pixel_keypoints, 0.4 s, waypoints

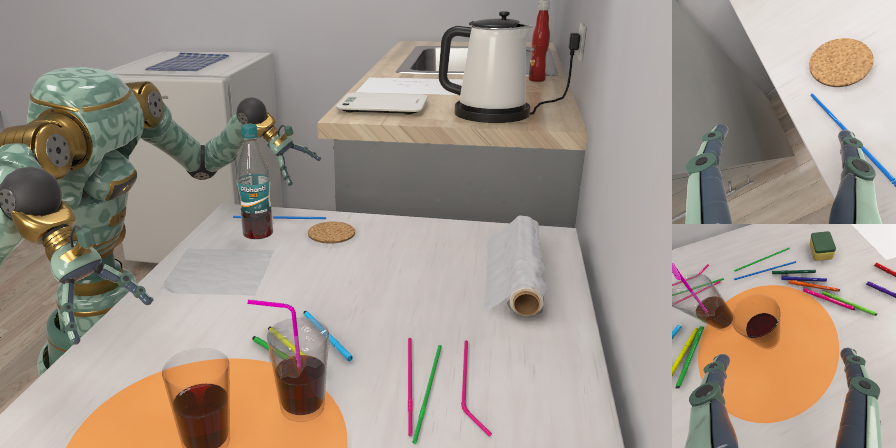R -259 107 747, 58 81 -8, -59 35 -73, 83, tips 0 -49 96, 0 50 97. L -73 -123 1461, 67 74 4, -62 60 -51, 83, tips 0 50 97, 0 -49 96. Camera 575, -3 -91 -41

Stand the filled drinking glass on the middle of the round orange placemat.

R217508497309607497234667497t500499500i500500500 L431359500452437500481399500t500499501i500499500
